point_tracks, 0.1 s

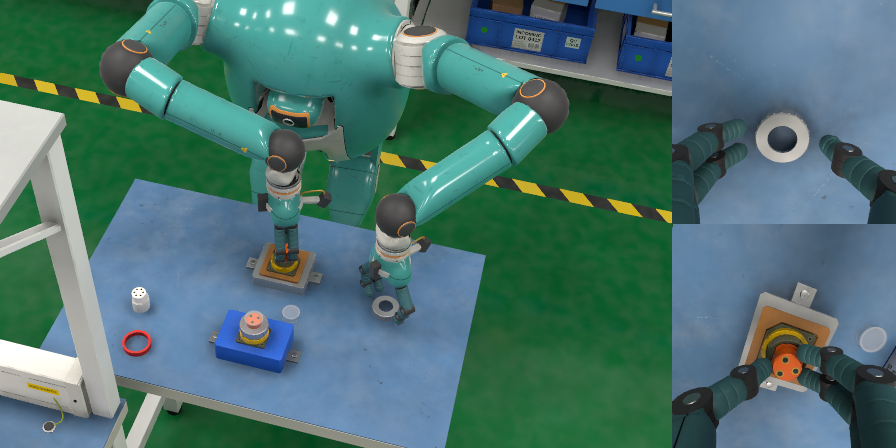R -95 40 1839, -3 69 72, 15 72 -68, 20, tips 0 -19 145, 12 19 146, -12 19 146. L 92 142 1816, -3 67 75, 54 64 -55, 62, tips 0 39 145, 12 -40 146, -12 -39 146. Base. Camera 2263, 4 -67 -74
0: (283.0, 198.5, 1.752)
1: (282.0, 237.0, 1.853)
2: (284.4, 253.1, 1.825)
3: (0.000, -0.019, 0.145)
4: (0.012, 0.019, 0.146)
5: (-0.012, 0.019, 0.146)
10: (390.7, 259.1, 1.727)
11: (398.8, 317.2, 1.794)
12: (373.0, 286.3, 1.838)
13: (0.000, 0.039, 0.145)
14: (0.012, -0.040, 0.146)
15: (-0.012, -0.039, 0.146)
base: (0.000, 0.000, 0.000)

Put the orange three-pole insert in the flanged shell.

0: (283.0, 198.2, 1.752)
1: (281.8, 235.0, 1.855)
2: (284.7, 254.4, 1.822)
3: (0.000, -0.025, 0.145)
4: (0.012, 0.024, 0.146)
5: (-0.012, 0.024, 0.146)
10: (390.4, 261.7, 1.732)
11: (395.9, 316.5, 1.803)
12: (375.0, 291.5, 1.839)
13: (0.000, 0.030, 0.145)
14: (0.012, -0.030, 0.146)
15: (-0.012, -0.030, 0.146)
